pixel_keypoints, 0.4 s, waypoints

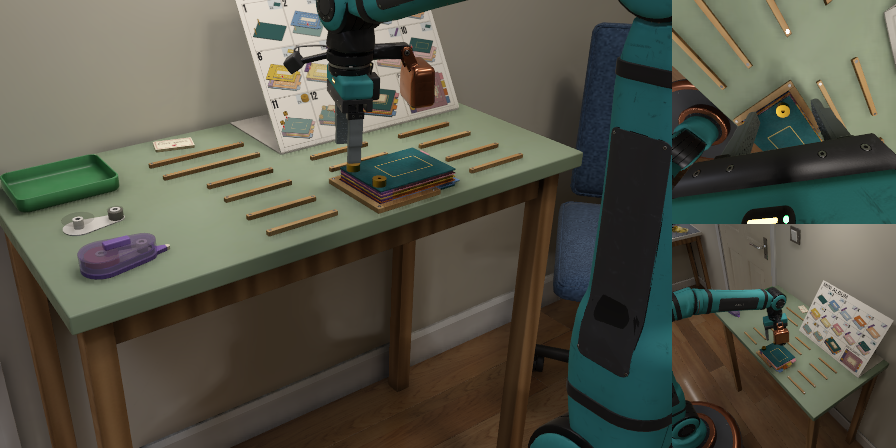R 19 -124 1255, -1 89 46, -22 -45 87, 73. Camera 1340, 0 -89 -46

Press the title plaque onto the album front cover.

R494257504517382507468357494
